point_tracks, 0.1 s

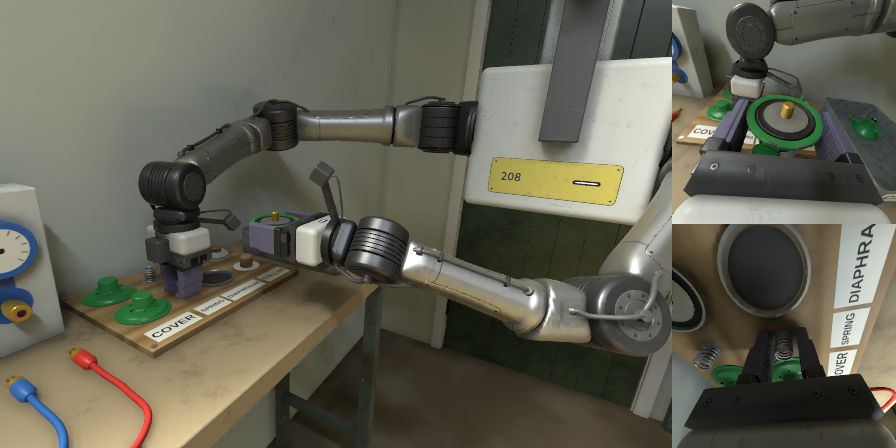R -263 105 574, -4 96 26, 87 16 -47, 31. L -95 8 533, -87 -16 47, 49 -22 84, 78. Base. Camera 294, 4 -96 -27
0: (175.8, 216.4, 0.543)
1: (172.4, 280.5, 0.586)
2: (191.7, 287.8, 0.562)
10: (341.8, 242.0, 0.477)
11: (294.0, 221.3, 0.575)
12: (254.3, 235.5, 0.492)
base: (0.000, 0.000, 0.000)

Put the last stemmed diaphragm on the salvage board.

0: (175.2, 210.4, 0.540)
1: (171.9, 275.2, 0.584)
2: (191.3, 282.4, 0.560)
10: (341.7, 241.8, 0.477)
11: (292.2, 221.7, 0.571)
12: (256.5, 234.3, 0.496)
